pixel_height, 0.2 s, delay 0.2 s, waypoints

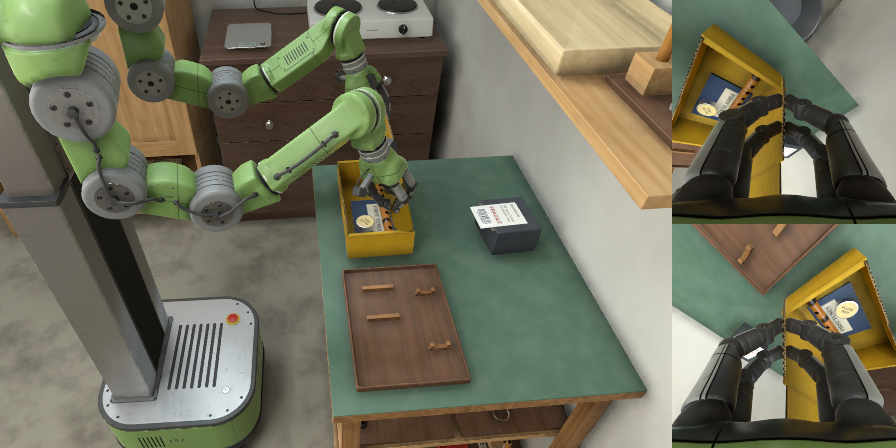R 128 707 825, 35 93 13, -78 22 58, 0, tips 18 -6 146, 18 7 146, -18 7 146, -18 -6 145. L 103 707 1143, 37 93 -8, 68 -21 70, 0, tips 18 6 146, 18 -7 146, -18 -7 147, -18 6 146. Base. Camera 894, 0 68 73, 100 0 0

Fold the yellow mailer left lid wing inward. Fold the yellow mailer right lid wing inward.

R389199182511535501501t500519489i500473484m500474484r500526484 L371123183489465499501t500480489i500528484m500529482r500474484 B500500500
